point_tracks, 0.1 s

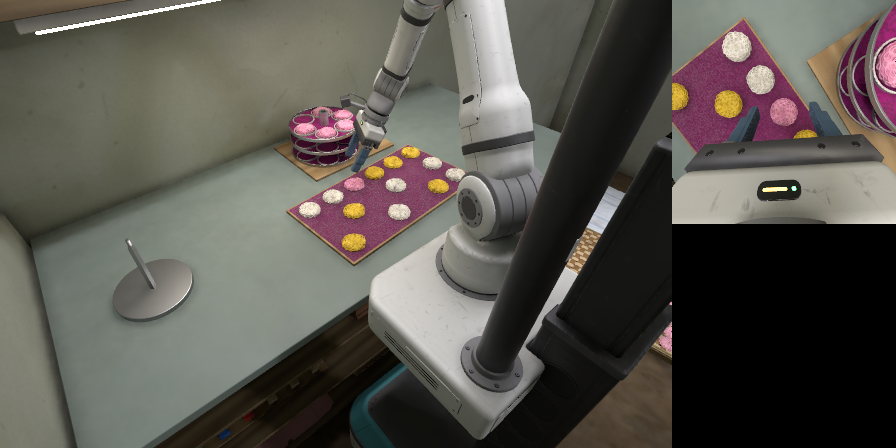R 47 -177 1052, -39 73 56, -18 -66 73, 72. Base. Camera 1469, -4 -74 -67
0: (371.3, 120.0, 0.984)
1: (355.6, 167.7, 1.018)
2: (348.7, 149.8, 1.085)
base: (0.000, 0.000, 0.000)

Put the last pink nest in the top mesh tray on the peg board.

0: (371.1, 131.2, 1.002)
1: (355.2, 177.5, 1.037)
2: (349.2, 159.1, 1.104)
